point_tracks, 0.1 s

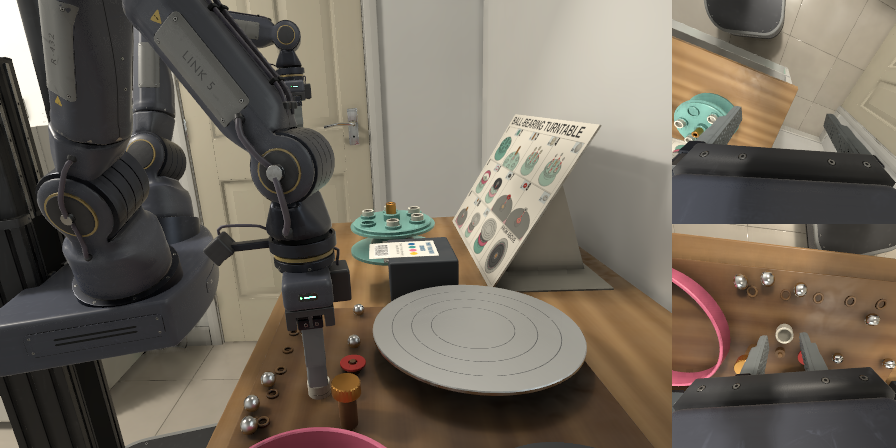R -22 155 477, 8 96 28, -9 -27 96, 41. L -101 -238 1083, 8 96 28, -20 -26 95, 110. Base. Camera 329, -8 -96 -28
0: (304.1, 261.5, 0.444)
1: (316.6, 376.9, 0.448)
2: (314.0, 345.7, 0.506)
10: (290.6, 81.0, 1.050)
11: (293.1, 129.0, 1.145)
12: (298.8, 131.5, 1.022)
base: (0.000, 0.000, 0.000)

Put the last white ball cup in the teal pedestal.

0: (304.1, 261.5, 0.446)
1: (316.6, 376.4, 0.450)
2: (313.9, 345.4, 0.508)
10: (290.5, 81.0, 1.050)
11: (293.0, 129.0, 1.144)
12: (298.8, 131.4, 1.021)
